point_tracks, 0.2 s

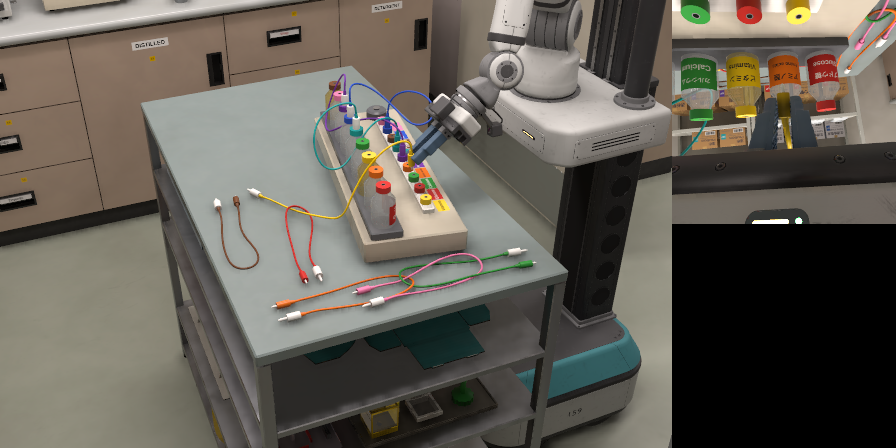R 152 -131 1585, -71 70 9, 37 48 -80, 12. Base. Camera 924, -3 -83 -55
0: (460.6, 108.9, 1.573)
1: (411.5, 150.7, 1.597)
2: (418.9, 157.6, 1.572)
base: (0.000, 0.000, 0.000)

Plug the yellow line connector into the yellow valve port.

0: (479.6, 131.2, 1.568)
1: (426.8, 167.9, 1.596)
2: (430.2, 172.8, 1.579)
